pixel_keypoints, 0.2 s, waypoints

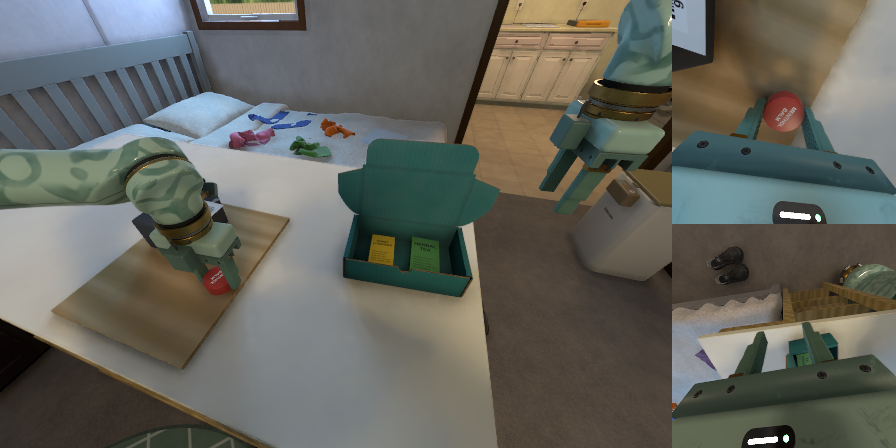R 343 -46 384, 2 75 67, -23 65 -72, 50. L -208 96 443, 3 74 68, 98 13 -18, 50. Base. Head 14 42. Camera 390, -2 -74 -67

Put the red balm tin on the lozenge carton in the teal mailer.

R775334500 L356506502400583503368574500 B500500500 E499503
